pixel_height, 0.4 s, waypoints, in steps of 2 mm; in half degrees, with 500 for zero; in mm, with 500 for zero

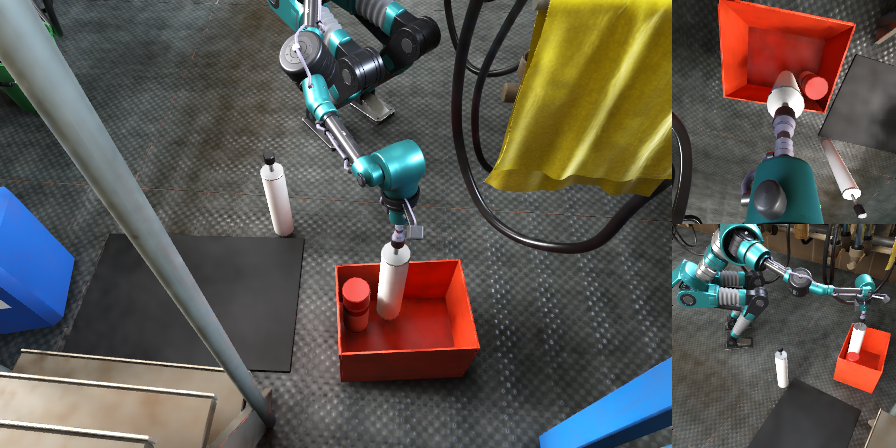R 103 759 498, 6 98 -18, -91 -2 -42, 0. Camera 1155, -2 82 58, 100 3 0

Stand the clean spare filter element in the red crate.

R395252169500500500500
